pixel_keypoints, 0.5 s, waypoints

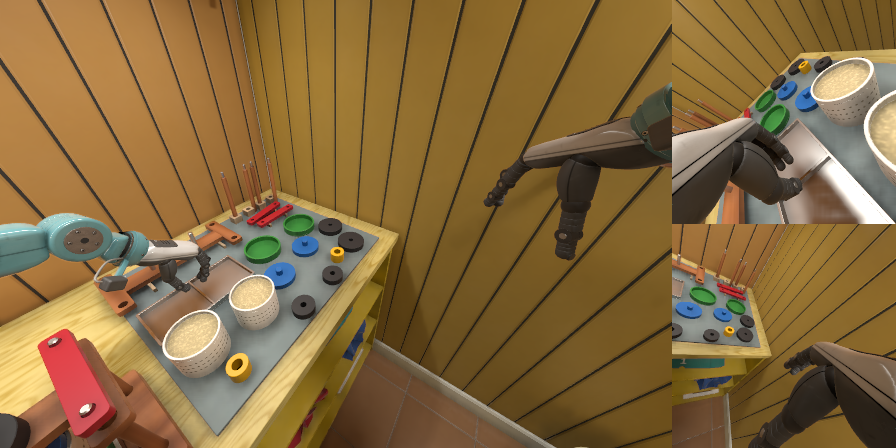R 256 -5 304, 0 81 58, -14 -58 80, 96, tips 15 -12 123, 21 106 124, 4 106 125. L -329 132 520, -1 81 59, -57 48 -67, 21, tips 15 -27 124, 21 -63 125, 4 -64 125. Base. Head -8 36. Camera 477, 0 -81 -59

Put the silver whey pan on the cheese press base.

R742353501727536502656462501 L342536528355600529369586519t499498500i500499499m500501500 B500500500
